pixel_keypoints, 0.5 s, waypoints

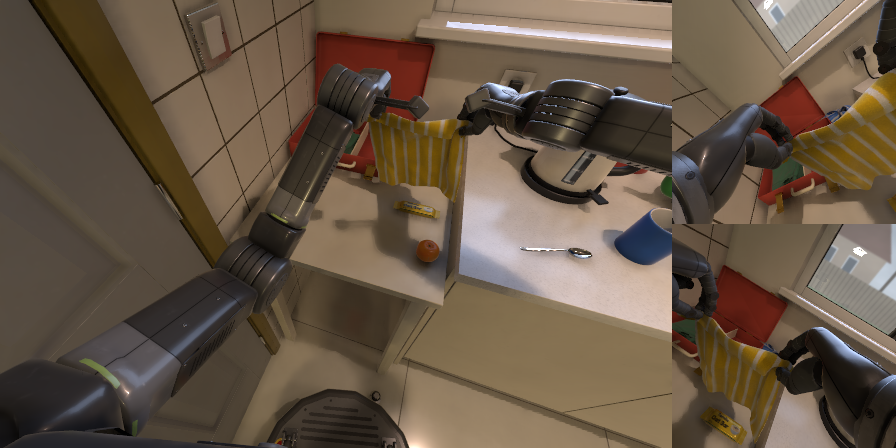R 259 -193 557, -14 22 96, 14 -96 25, 0, tips 16 43 121, 23 56 124, 6 54 124, -10 43 56, -22 42 51. L 92 -244 601, 17 19 97, -27 95 -14, 0, tips 17 -43 122, 23 -56 125, 6 -56 124, -10 -43 56, -22 -42 51. Base. Head 4 49. Camera 1409, 0 -64 -77

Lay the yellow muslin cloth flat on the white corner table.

R584291646561356614561345615t500508497i499494498m500496498r500500500l500500500 L476269625485337595488327599t500490496i499505498m500505497r500500500l500500500 B500500500
